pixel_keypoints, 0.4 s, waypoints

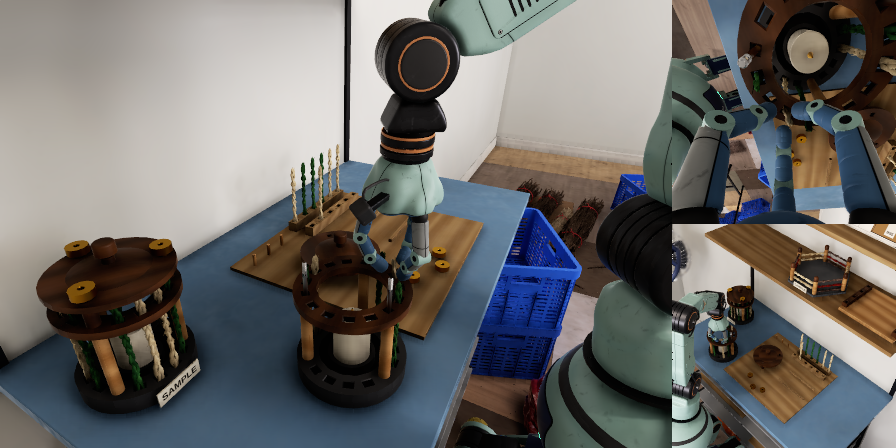R 79 51 534, 0 87 50, -41 -45 79, 19, tips 0 -17 146, 15 9 146, -16 9 146. Base. Camera 1258, 0 -88 -47

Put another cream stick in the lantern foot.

R566388479568534477550509485t500498500i500500500m499501500 B500500500
